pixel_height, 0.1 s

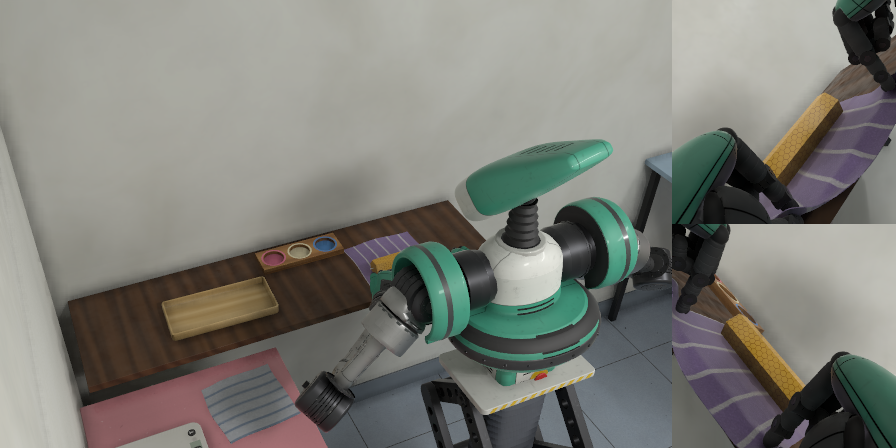R 296 1385 1589, -39 82 42, -71 -56 44, 0, tips 13 31 123, 20 42 122, 7 45 63, -10 43 56, -22 42 51. L 144 1385 1518, -4 82 57, -16 56 -81, 0, tips 15 -38 125, 17 -51 125, 6 -45 63, -10 -43 56, -22 -41 51. Base. Camera 1403, 0 61 80, 100 0 0

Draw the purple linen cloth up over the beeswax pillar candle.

R439264042495501495500t503508498i499492497m500500500r500500500l500500500 L385281042493499499501t501486495i502513495m500500500r500500500l500500500 B500500500
